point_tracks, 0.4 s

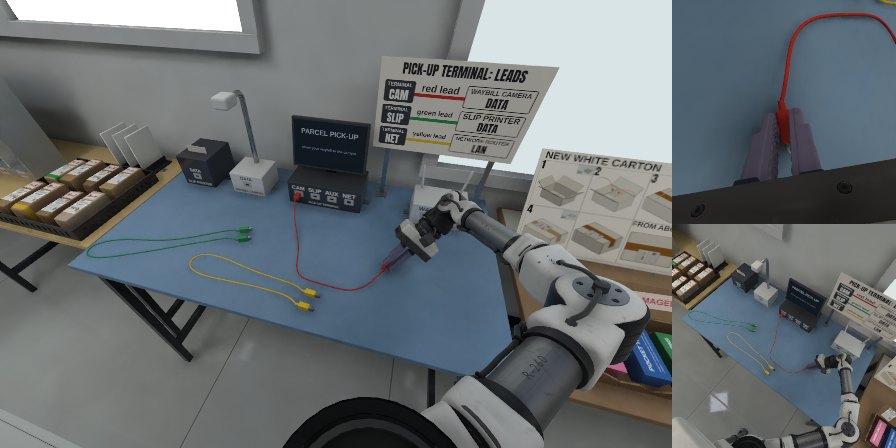R 151 108 756, -65 67 36, -75 -64 -16, 11. Base. Camera 628, 0 -72 -69
0: (422.0, 233.5, 0.713)
1: (393.2, 265.4, 0.758)
2: (385.1, 258.5, 0.753)
base: (0.000, 0.000, 0.000)

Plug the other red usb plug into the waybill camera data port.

0: (425.4, 237.4, 0.717)
1: (394.5, 267.5, 0.762)
2: (386.0, 259.2, 0.754)
base: (0.000, 0.000, -0.001)
